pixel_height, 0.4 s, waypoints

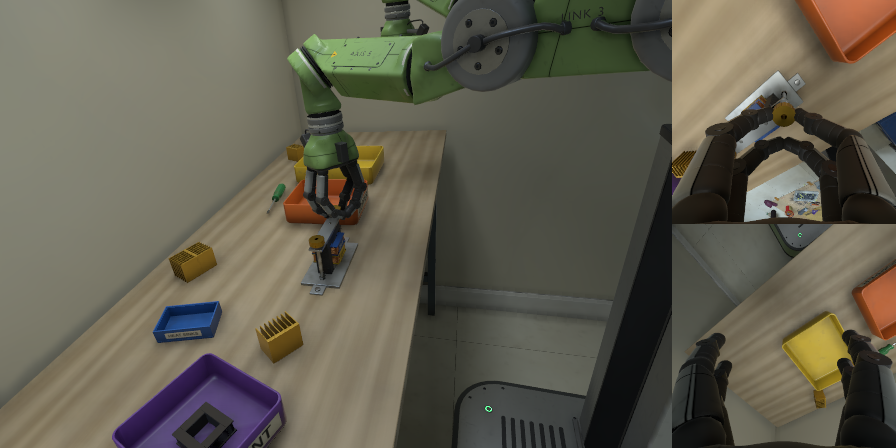R 139 206 1061, 0 100 0, -78 0 -63, 126, tips 18 -74 147, 18 74 147, -18 74 147, -18 -74 147. L -32 342 665, 4 100 -6, 84 0 54, 18, tips 18 17 146, 18 -18 146, -18 -5 142, -18 6 142. Base. Camera 435, -5 49 87, 99 11 0

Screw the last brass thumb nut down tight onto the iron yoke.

R399084229m500500500 L329211094500606500485t500484493i500525489m500512494r500488494 B500500500
